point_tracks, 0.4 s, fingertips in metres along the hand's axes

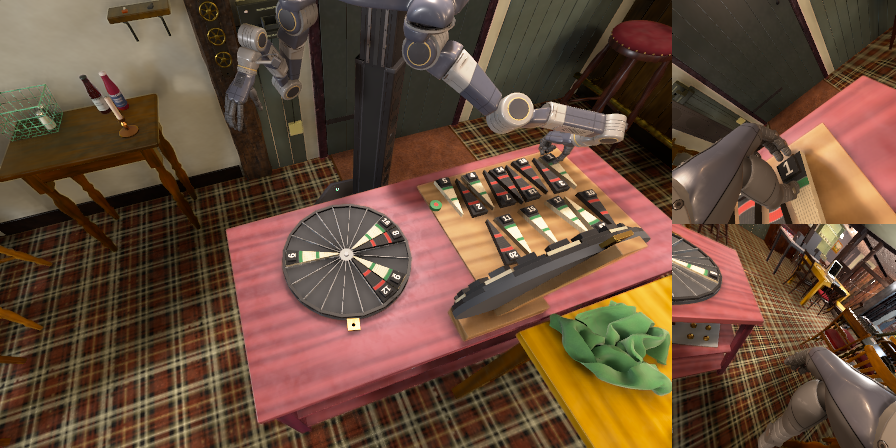R -291 -360 1124, 3 58 82, -50 71 -49, 96, tips 15 -12 123, 21 106 124, 4 106 125, -13 107 122, -28 104 102. L 759 -242 1181, 2 58 82, 33 77 -55, 37, tips 15 -21 125, 24 -72 125, 6 -73 126, -10 -40 66, -22 -39 60. Base. Camera 887, -3 -58 -82
0: (239.1, 83.3, 1.025)
1: (259.1, 106.6, 1.152)
2: (237.4, 125.9, 1.095)
3 thumb: (0.015, -0.012, 0.123)
4 index: (0.021, 0.106, 0.124)
5 middle: (0.004, 0.106, 0.125)
6 ring: (-0.013, 0.107, 0.122)
7 little: (-0.028, 0.104, 0.102)
10: (568.2, 127.2, 1.083)
11: (555.1, 160.0, 1.166)
12: (544.1, 149.5, 1.197)
13 thumb: (0.015, -0.021, 0.125)
14 index: (0.024, -0.072, 0.125)
15 middle: (0.006, -0.073, 0.126)
16 ring: (-0.010, -0.040, 0.066)
17 little: (-0.022, -0.039, 0.060)
base: (0.000, 0.000, 0.000)

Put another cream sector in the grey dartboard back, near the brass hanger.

10: (568.1, 127.3, 1.083)
11: (553.9, 158.9, 1.169)
12: (545.3, 150.7, 1.194)
13 thumb: (0.015, -0.027, 0.125)
14 index: (0.024, -0.067, 0.125)
15 middle: (0.006, -0.067, 0.126)
